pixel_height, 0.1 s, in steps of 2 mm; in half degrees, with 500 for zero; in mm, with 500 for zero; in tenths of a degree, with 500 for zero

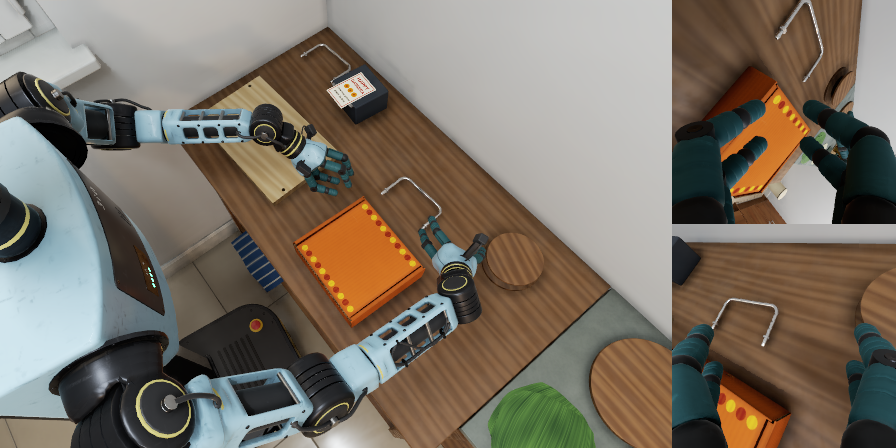R 219 932 376, 14 65 75, 84 32 -44, 112, tips 19 -66 131, 19 66 131, -19 66 131, -19 -66 131. L -26 918 527, 68 69 -24, 72 -69 6, 30, tips 19 23 131, 19 -23 131, -19 -23 131, -19 23 131. Base. Camera 1854, -4 91 41, 100 4 0

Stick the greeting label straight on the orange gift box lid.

R451241461i500500500m500500500r500500500 L333152467508489500501t500500500i500500500m500500500r500500500 B500500500
